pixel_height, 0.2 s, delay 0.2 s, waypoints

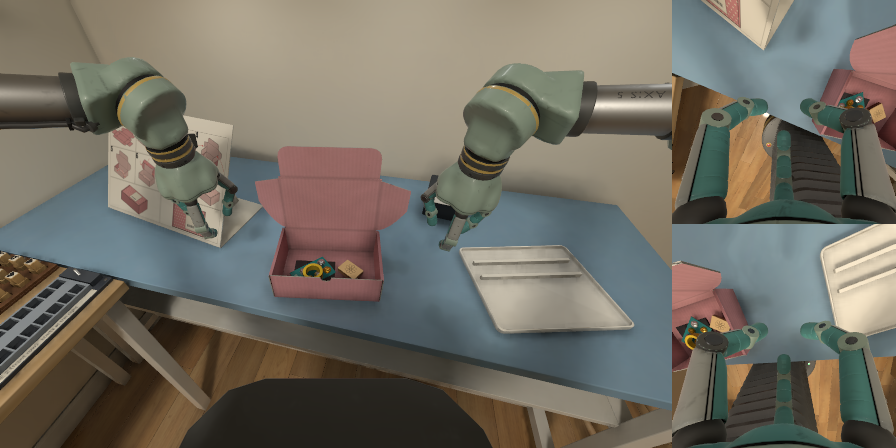R 205 350 377, 1 98 18, 65 13 -75, 43, tips 0 -30 146, 26 15 146, -26 15 147. L -240 350 410, 1 98 18, 72 -13 68, 44, tips 0 30 147, 25 -15 147, -26 -15 147. Base. Head 0 41. Camera 519, 0 66 75, 100 0 0

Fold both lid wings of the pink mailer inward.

R442194187502484497499t500500500i500500500m500500500 L221183186502516503501i501500500m499500500 B500500500 E499500
